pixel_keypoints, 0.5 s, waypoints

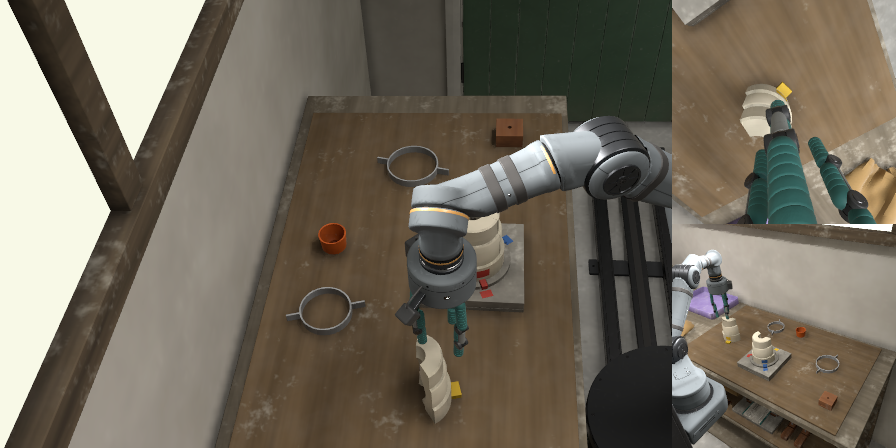R 175 178 1290, 12 66 75, 99 -12 -5, 56. Base. Camera 1290, -12 -66 -74

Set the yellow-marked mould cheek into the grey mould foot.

R604605500581676499628666501
